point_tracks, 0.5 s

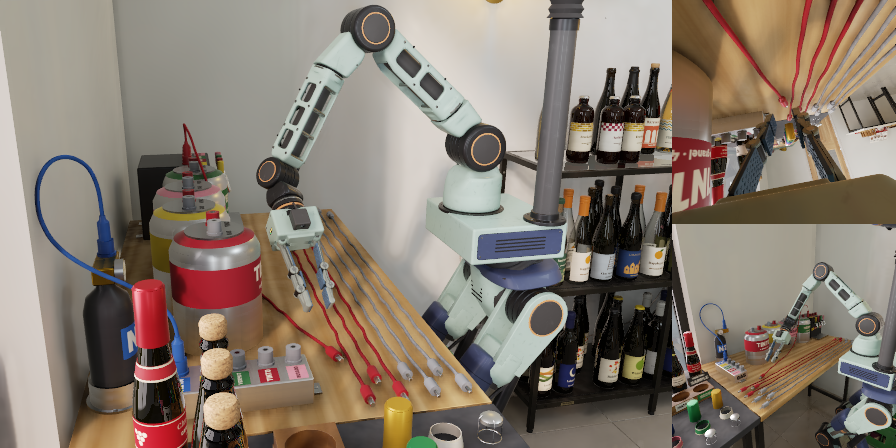R -35 133 1164, 30 82 -49, 92 -10 39, 30. Base. Camera 551, 0 -96 -29
0: (297.9, 241.3, 1.223)
1: (302.6, 298.2, 1.155)
2: (328.3, 294.2, 1.174)
base: (0.000, 0.000, 0.000)

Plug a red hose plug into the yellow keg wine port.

0: (299.5, 260.4, 1.222)
1: (304.4, 317.9, 1.151)
2: (330.2, 313.5, 1.170)
